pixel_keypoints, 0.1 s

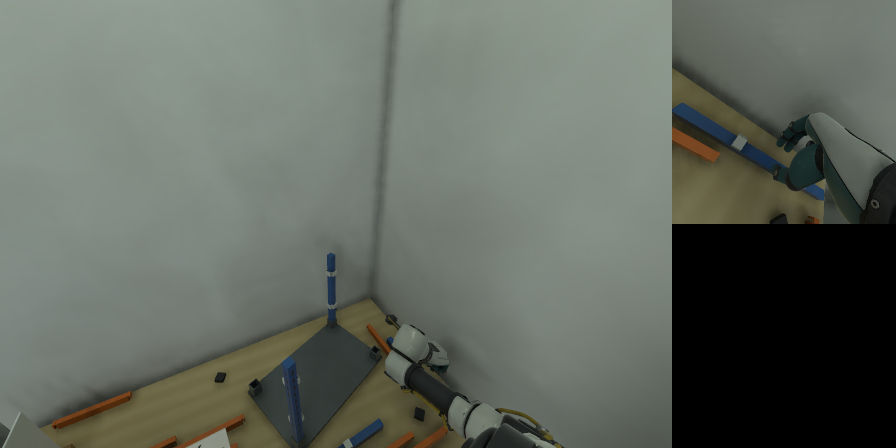R 275 443 830, 0 89 46, 89 -21 41, 26, tips 15 26 124, 23 68 125, 6 68 125, -10 40 66, -21 39 59. Base. Head -42 28. Camera 852, 0 -88 -47

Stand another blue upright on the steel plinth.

R594676505580722502594710507t500500500i501500499m500500500l500500500 B500500500
